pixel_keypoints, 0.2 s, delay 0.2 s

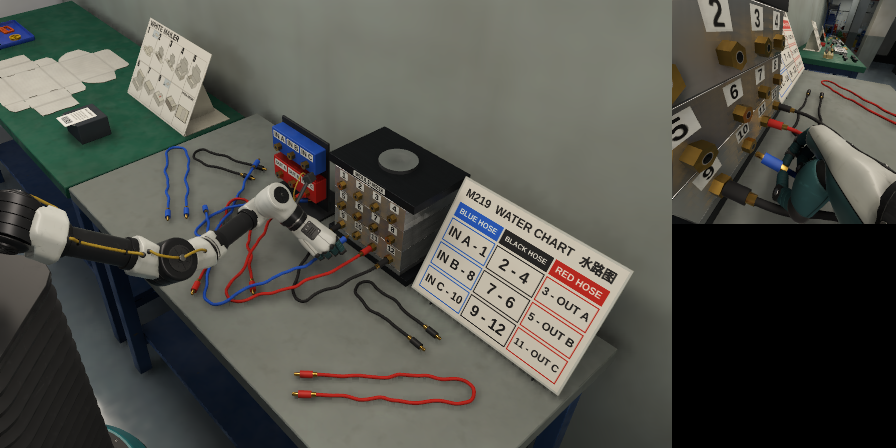R 1 66 1683, 38 45 81, 67 47 -57, 0, tips 18 35 106, 19 55 108, 6 45 62, -10 43 56, -22 42 50. Base. Camera 2010, 1 -77 -64

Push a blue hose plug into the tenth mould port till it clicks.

R485511500502540499505542502t500510495i502490494m500500501r500500500l501499500 B500500500
